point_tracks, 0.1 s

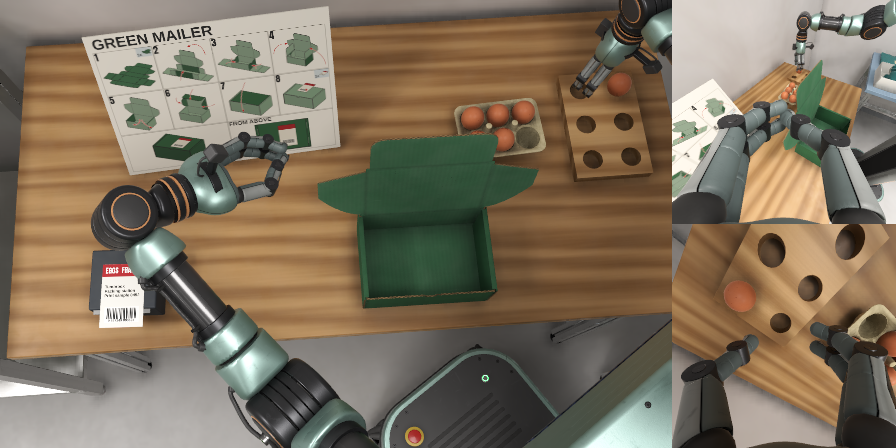R 496 -285 1350, 0 29 96, -68 70 -22, 57, tips 0 -37 145, 12 36 146, -12 37 147. L -83 -94 998, 76 -37 54, 56 79 -24, 0, tips 0 4 145, 12 -5 146, -12 -4 146. Base. Camera 1322, 0 -29 -96
0: (620.8, 38.9, 1.235)
1: (608.5, 59.9, 1.358)
2: (583.9, 86.3, 1.342)
3: (0.000, -0.037, 0.145)
4: (0.012, 0.036, 0.146)
5: (-0.012, 0.037, 0.147)
10: (202.9, 185.5, 0.934)
11: (280.0, 161.4, 0.996)
12: (272.2, 150.4, 1.000)
13: (0.000, 0.004, 0.145)
14: (0.012, -0.005, 0.146)
15: (-0.012, -0.004, 0.146)
base: (0.000, 0.000, 0.000)

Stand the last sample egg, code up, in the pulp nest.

0: (648.5, 34.3, 1.246)
1: (633.4, 55.2, 1.370)
2: (610.1, 82.2, 1.353)
3: (0.000, -0.038, 0.145)
4: (0.012, 0.037, 0.147)
5: (-0.012, 0.037, 0.146)
10: (203.0, 185.3, 0.934)
11: (280.0, 161.3, 0.996)
12: (272.3, 150.3, 1.001)
13: (0.000, 0.003, 0.144)
14: (0.012, -0.004, 0.146)
15: (-0.012, -0.003, 0.145)
